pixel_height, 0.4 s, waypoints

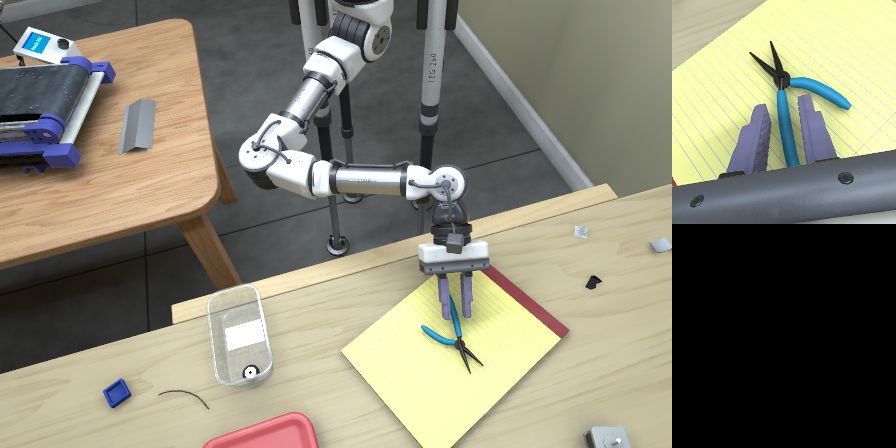R 143 784 357, 2 65 -76, -99 -7 -9, 25. Camera 828, -7 81 58, 100 9 0

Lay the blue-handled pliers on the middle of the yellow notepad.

R458282108500500500540
